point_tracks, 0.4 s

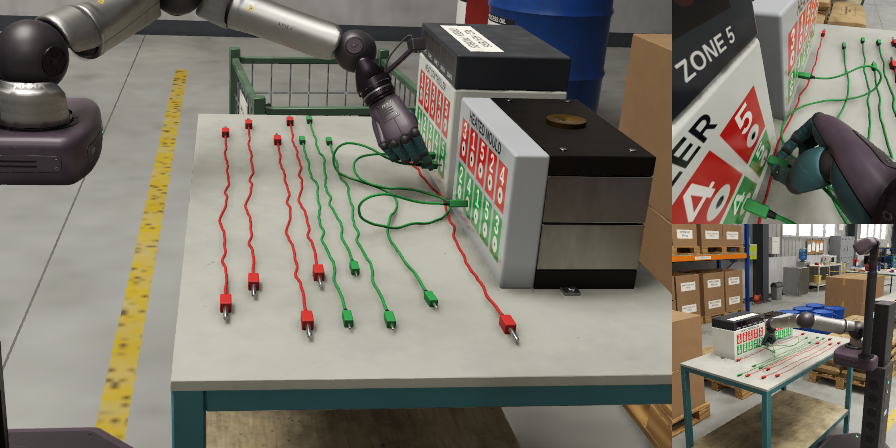R 164 -113 1773, 50 71 49, 11 51 -85, 1, tips 17 35 124, 16 57 126, 6 45 63, -11 43 56, -22 42 51. Base. Camera 574, 5 -93 -36
0: (394.3, 109.0, 1.715)
1: (424.9, 157.6, 1.782)
2: (427.0, 162.8, 1.764)
3: (0.017, 0.035, 0.124)
4: (0.016, 0.057, 0.126)
5: (0.006, 0.045, 0.063)
6: (-0.011, 0.043, 0.056)
7: (-0.022, 0.042, 0.051)
base: (0.000, 0.000, 0.000)

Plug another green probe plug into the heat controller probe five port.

0: (401.0, 107.8, 1.719)
1: (431.3, 156.3, 1.786)
2: (433.4, 161.4, 1.769)
3: (0.021, 0.069, 0.107)
4: (0.023, 0.022, 0.106)
6: (-0.011, 0.043, 0.057)
7: (-0.021, 0.041, 0.051)
